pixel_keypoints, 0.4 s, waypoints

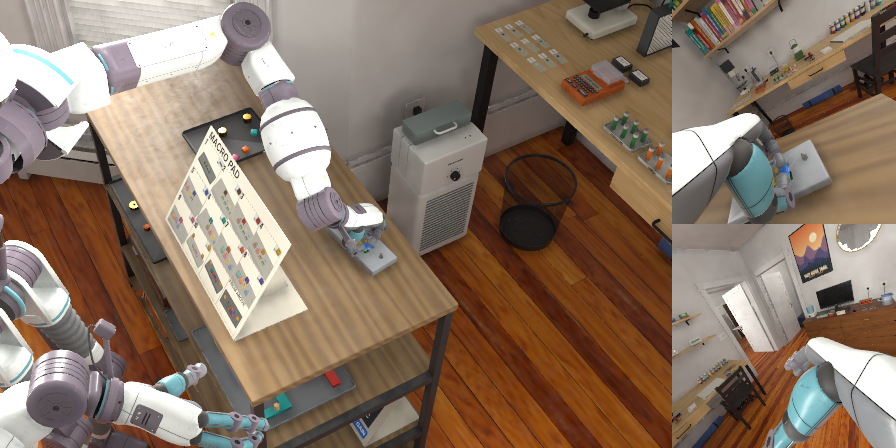R -168 269 1341, 59 -2 81, 69 53 -49, 119, tips 21 -14 152, 30 130 154, 6 130 155. L 72 54 2164, 3 62 78, -74 54 -40, 2, tips 24 -41 134, 27 -70 135, 9 -55 81. Base. Camera 1702, 2 -66 -75

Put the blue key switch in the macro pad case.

R332784499t500500500 L528485500526534501530529499t500497499i501503498m500500500 B500500500
